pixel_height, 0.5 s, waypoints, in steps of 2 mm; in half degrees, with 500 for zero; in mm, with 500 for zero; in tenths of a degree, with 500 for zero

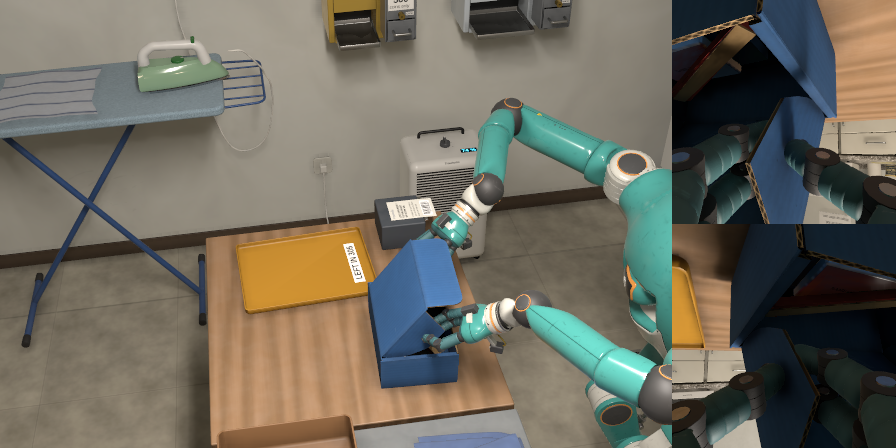R 120 1268 1475, -70 57 -42, 50 -2 -86, 0, tips 0 -8 144, 12 11 148, -12 5 145. L 135 1264 1260, -77 56 31, -37 1 -93, 0, tips 0 9 144, 12 -12 148, -12 -5 146. Base. Camera 2197, -3 61 79, 100 4 0

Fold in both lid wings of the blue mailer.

R414267465501499500500t500511496i500482492m500496498 L428334466499501499516t500510500i500495500m500490500 B500500500
